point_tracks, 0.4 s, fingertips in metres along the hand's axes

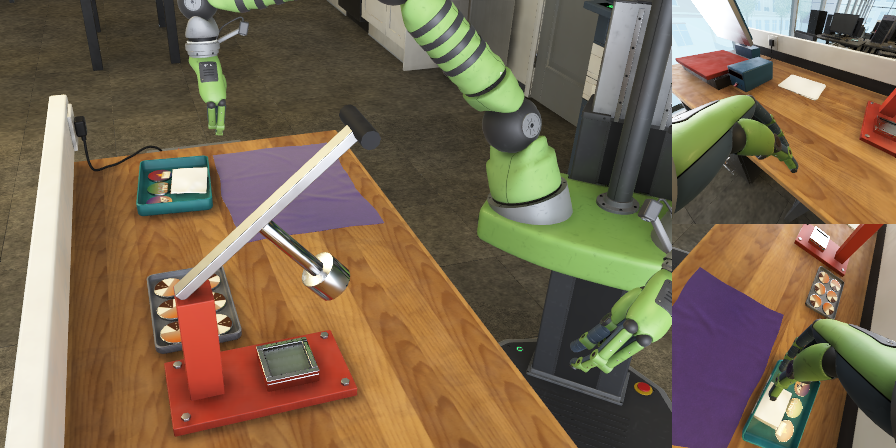R -249 -216 1439, -9 53 84, 18 84 -51, 13, tips 16 21 147, 15 64 144, 6 33 81. L 324 168 906, -53 58 62, 39 -48 79, 6, tips 17 -26 146, 15 -61 144, 6 -34 82. Camera 1634, 0 -85 -52
0: (213.0, 79.6, 1.338)
1: (215.7, 114.1, 1.447)
2: (217.1, 126.1, 1.431)
3 thumb: (0.016, 0.021, 0.147)
4 index: (0.015, 0.064, 0.144)
5 middle: (0.006, 0.033, 0.081)
10: (654.1, 303.8, 0.832)
11: (581.1, 344.0, 0.917)
12: (578.9, 356.4, 0.896)
13 thumb: (0.017, -0.026, 0.146)
14 index: (0.015, -0.061, 0.144)
15 middle: (0.006, -0.034, 0.082)

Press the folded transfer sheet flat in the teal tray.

0: (197.0, 96.8, 1.408)
1: (199.3, 138.1, 1.503)
2: (200.8, 147.5, 1.481)
3 thumb: (0.015, 0.018, 0.146)
5 middle: (0.006, 0.034, 0.082)
10: (654.1, 303.9, 0.832)
11: (581.0, 344.2, 0.916)
12: (579.0, 356.3, 0.896)
13 thumb: (0.015, -0.020, 0.145)
